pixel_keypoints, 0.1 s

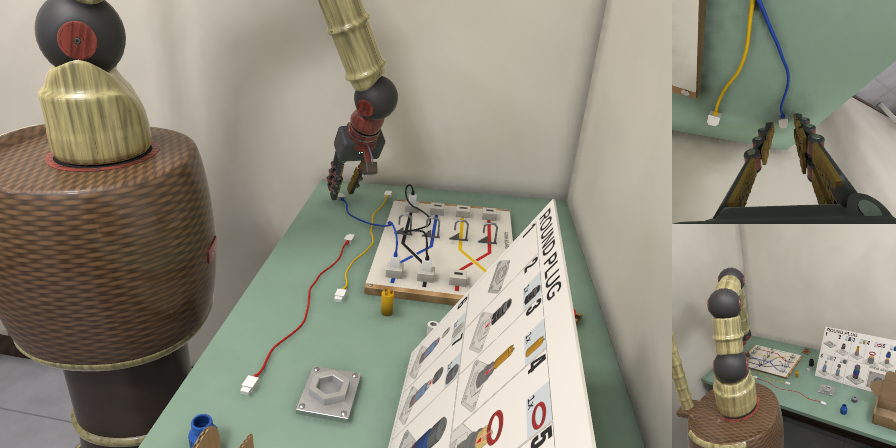R 16 -85 1276, -21 55 81, -95 9 -31, 32. Camera 531, 0 -89 -45

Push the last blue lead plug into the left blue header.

R518398504517447504495449504
